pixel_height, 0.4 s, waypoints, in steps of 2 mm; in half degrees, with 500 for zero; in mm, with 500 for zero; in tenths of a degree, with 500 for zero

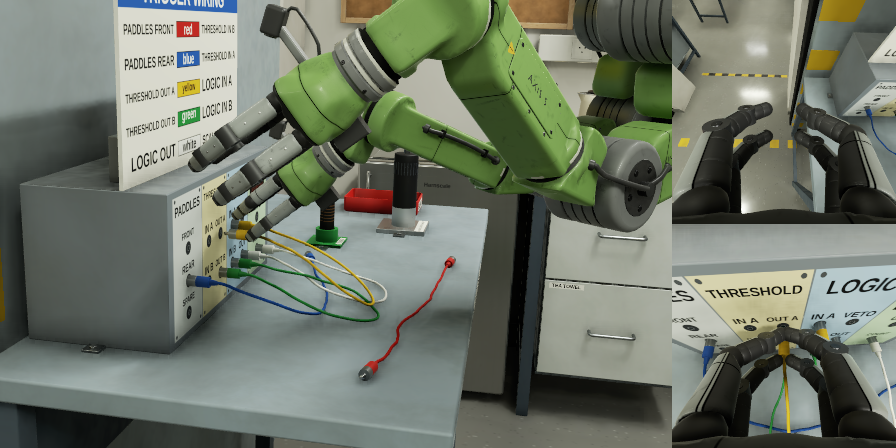R -119 285 1180, -74 65 19, 25 -1 97, 0, tips 18 -3 145, 18 5 145, -18 9 147, -18 -9 147. L -100 136 754, -77 62 17, 21 -1 98, 26, tips 18 21 147, 18 -21 147, -18 -21 147, -18 21 147. Base. Camera 1300, 1 23 97, 100 -3 0

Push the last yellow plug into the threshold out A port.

R240220508500500500500t500532476i500455460m500452458r500549458 L223171582500500500499i500500500m500500500r500500500 B500500500
